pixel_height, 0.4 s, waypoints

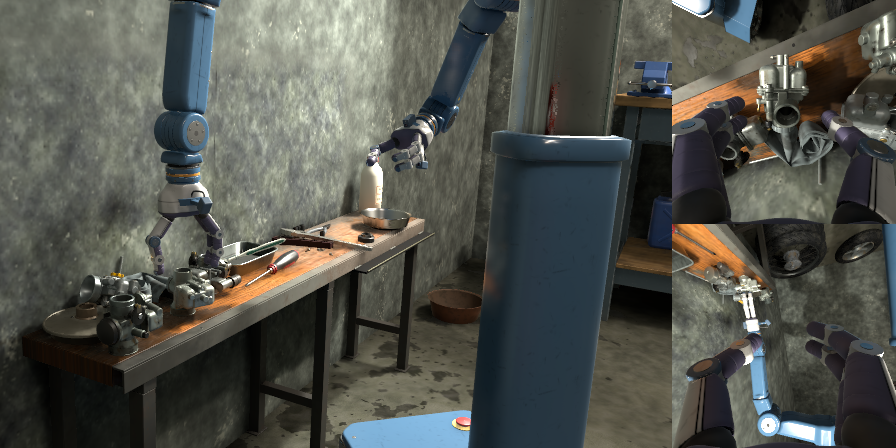R 113 191 1393, -55 39 -74, 77 -11 -63, 49, tips 0 -34 146, 12 32 147, -12 32 147. L -254 361 1172, 3 100 0, -78 2 -63, 85, tips 0 52 145, 12 -51 147, -12 -50 147. Camera 460, 1 23 97, 100 -5 0

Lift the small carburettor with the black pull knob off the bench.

R385160269500500500501t500500500i500500500m500501500 L193261100500500500501t500500500i500500500m500499500
